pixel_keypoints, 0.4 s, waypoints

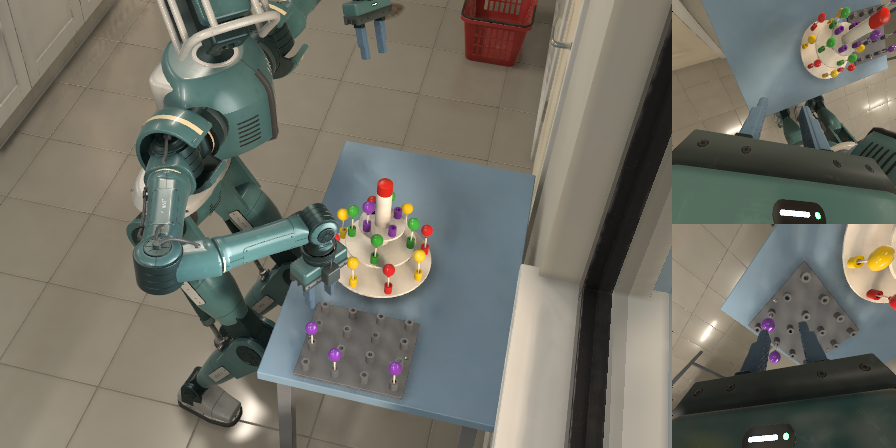R -33 143 1839, 0 69 73, 74 -49 46, 40. L 86 -395 2077, 17 91 39, -71 38 -59, 44. Base. Camera 1577, 2 -69 -72

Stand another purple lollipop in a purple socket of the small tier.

R475583505463649506488631503 L529163500 B500500500
